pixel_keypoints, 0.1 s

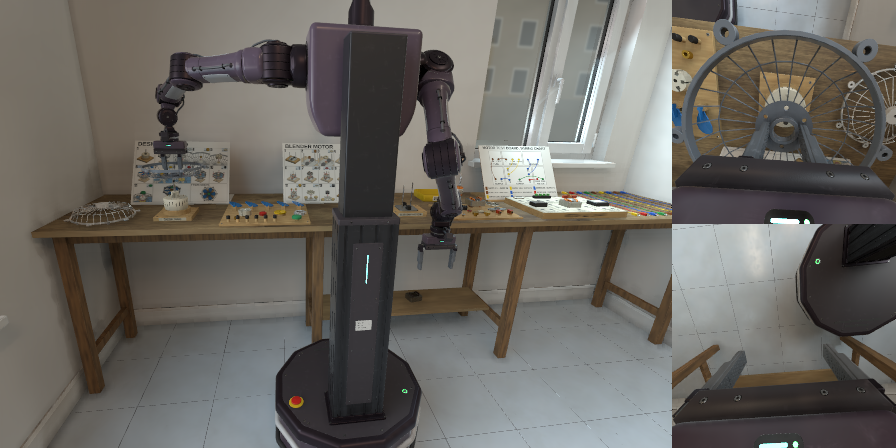R 368 154 1293, -3 95 31, -99 2 -15, 110. L -634 -201 1362, -3 95 31, -98 3 -18, 41. Base. Camera 1184, 3 -95 -31

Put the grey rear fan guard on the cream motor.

R601515500614559500581561500 L334379500330426501344425500 B500500500
